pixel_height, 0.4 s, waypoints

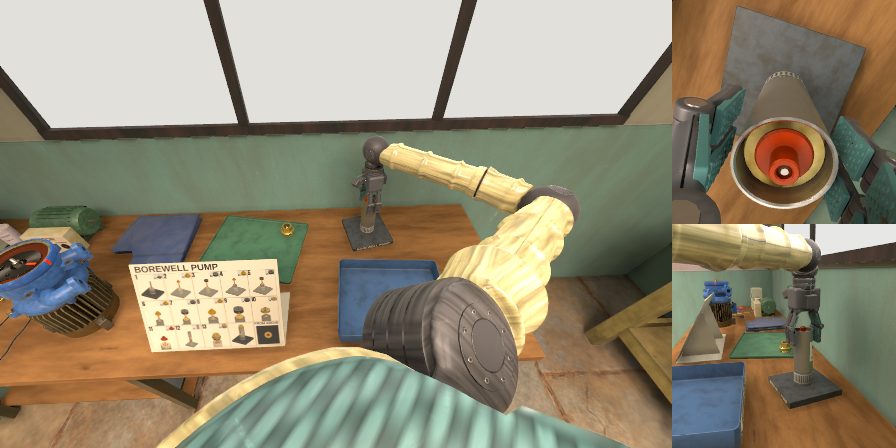R 125 676 763, 0 100 0, -25 0 97, 68. Base. Head -55 45. Camera 848, -1 72 69, 100 1 0

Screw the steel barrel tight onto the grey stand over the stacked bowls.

R369203170500405500500 B500500500 E500500
